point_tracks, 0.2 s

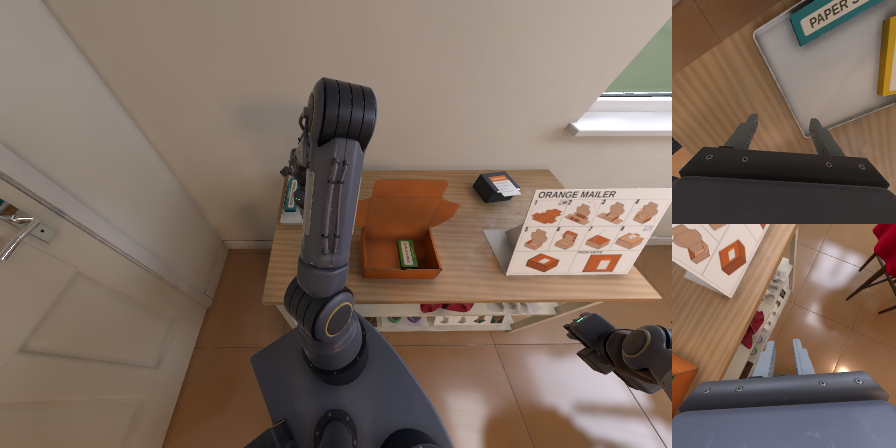R 515 247 466, 41 33 85, 50 69 -51, 24. L -87 -52 814, 0 60 80, 53 -68 51, 74. Base. Head 57 53. Camera 727, 0 -60 -80
0: (621.7, 350.3, 0.364)
1: (571.4, 331.6, 0.477)
2: (594.3, 352.3, 0.454)
10: (307.9, 184.4, 0.718)
11: (318.4, 200.7, 0.838)
12: (303.3, 217.4, 0.790)
base: (0.000, 0.000, 0.000)
head: (0.997, 0.928)

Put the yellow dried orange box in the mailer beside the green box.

0: (621.9, 350.2, 0.364)
1: (571.5, 331.6, 0.477)
2: (594.5, 352.3, 0.454)
10: (308.5, 172.0, 0.758)
11: (317.5, 188.8, 0.880)
12: (305.1, 204.9, 0.829)
head: (0.996, 0.928)
